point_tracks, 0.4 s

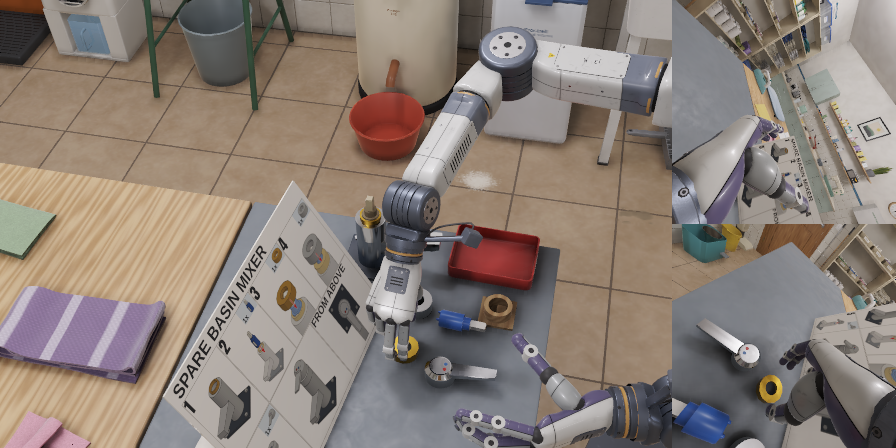R 113 182 1415, 8 68 73, -33 71 -62, 63, tips 15 8 124, 24 86 126, 7 86 125, -10 40 66, -22 39 60. L 186 184 1018, -78 -52 35, 62 -70 35, 96, tips 15 12 123, 21 -106 124, 4 -106 125, -13 -107 122, -28 -104 102. Camera 1218, -7 -68 -73
0: (402.2, 288.3, 1.328)
1: (411.1, 314.3, 1.441)
2: (397.0, 354.2, 1.389)
3: (0.015, 0.008, 0.124)
4: (0.024, 0.086, 0.126)
5: (0.007, 0.086, 0.125)
6: (-0.010, 0.040, 0.066)
7: (-0.022, 0.039, 0.060)
10: (582.7, 440.5, 0.976)
11: (519.7, 341.9, 1.038)
12: (464.9, 417.5, 0.998)
13: (0.015, 0.012, 0.123)
14: (0.021, -0.106, 0.124)
15: (0.004, -0.106, 0.125)
16: (-0.013, -0.107, 0.122)
17: (-0.028, -0.104, 0.102)

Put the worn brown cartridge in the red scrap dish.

0: (402.2, 288.2, 1.328)
1: (411.6, 312.9, 1.443)
2: (396.5, 355.6, 1.388)
3: (0.016, -0.011, 0.123)
4: (0.016, 0.105, 0.124)
5: (0.006, 0.044, 0.081)
6: (-0.010, 0.041, 0.066)
7: (-0.021, 0.039, 0.060)
10: (582.7, 440.4, 0.976)
11: (519.7, 341.8, 1.038)
12: (464.9, 417.4, 0.998)
